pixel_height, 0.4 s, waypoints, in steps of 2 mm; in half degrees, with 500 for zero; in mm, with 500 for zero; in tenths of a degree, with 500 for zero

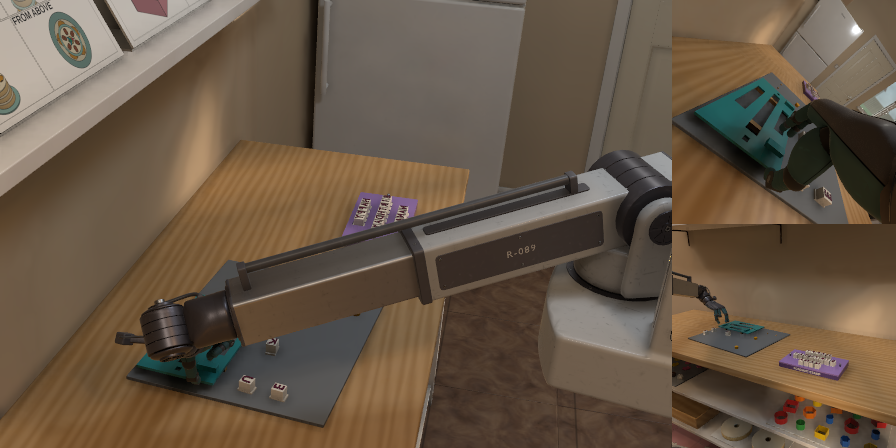R -179 899 1219, 9 96 25, 23 -26 94, 60, tips 15 10 122, 23 85 123, 6 85 123, -8 31 78, -18 32 70. Base. Camera 1753, 2 46 89, 100 -5 0

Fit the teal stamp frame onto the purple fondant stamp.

R202364423500500500492t500505500i500496500m500495500r499500499l501500500 B500500500
